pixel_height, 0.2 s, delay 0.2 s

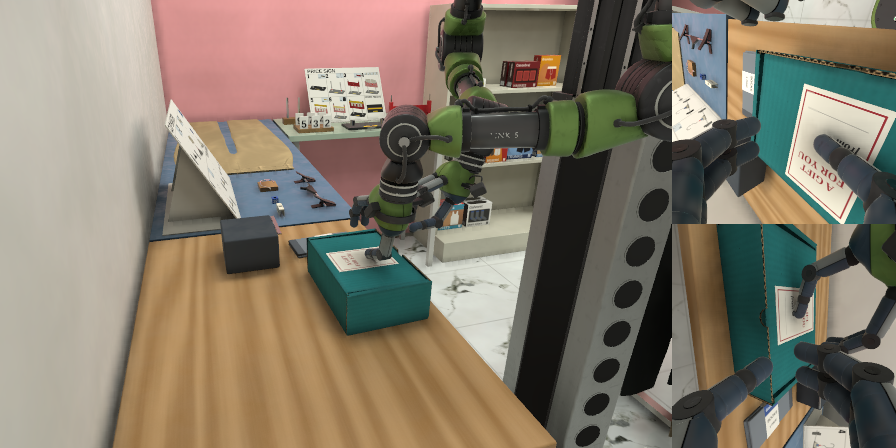R 148 341 832, -75 54 -37, -49 -84 -23, 18, tips 0 -18 146, 12 17 147, -12 17 146. L 55 352 780, -30 71 64, 28 71 -65, 45, tips 0 34 146, 12 -28 147, -12 -28 146. Base. Camera 464, 0 39 92, 100 0 0

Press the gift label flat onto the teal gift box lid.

R411218123500500500501t500500499i500500500m500499500 L381236103501500498517t500517501i500500500m500500500 B500500500
